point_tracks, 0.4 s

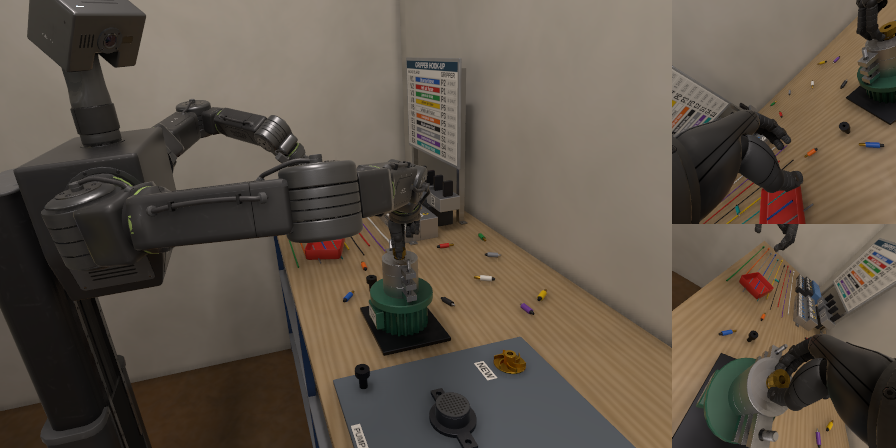R 133 55 943, 10 93 34, 9 -35 93, 20, tips 14 23 104, 20 56 105, 5 56 105, -8 35 48, -18 34 43. L -40 -68 1157, 9 92 37, -97 17 -17, 38, tips 12 -14 104, 20 -65 106, 6 -65 106, -9 -34 55, -18 -33 50. Base. Camera 604, -9 -92 -37
0: (395.3, 194.8, 0.902)
1: (398.6, 253.3, 0.924)
2: (397.9, 245.6, 0.962)
3: (0.014, 0.023, 0.104)
4: (0.020, 0.056, 0.105)
5: (0.005, 0.056, 0.105)
6: (-0.008, 0.035, 0.048)
7: (-0.018, 0.034, 0.043)
10: (314.3, 151.0, 1.113)
11: (308.4, 198.5, 1.152)
12: (330.4, 195.0, 1.162)
13: (0.012, -0.014, 0.104)
14: (0.020, -0.065, 0.106)
15: (0.006, -0.065, 0.106)
16: (-0.009, -0.034, 0.055)
17: (-0.018, -0.033, 0.050)
base: (0.000, 0.000, 0.000)

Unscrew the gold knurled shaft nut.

0: (396.4, 195.1, 0.900)
1: (404.2, 252.2, 0.928)
2: (393.0, 246.1, 0.960)
3: (0.013, 0.023, 0.104)
4: (0.020, 0.057, 0.105)
6: (-0.009, 0.034, 0.049)
7: (-0.018, 0.034, 0.044)
10: (314.8, 151.2, 1.114)
11: (308.8, 198.7, 1.153)
12: (330.9, 195.1, 1.163)
17: (-0.018, -0.033, 0.049)
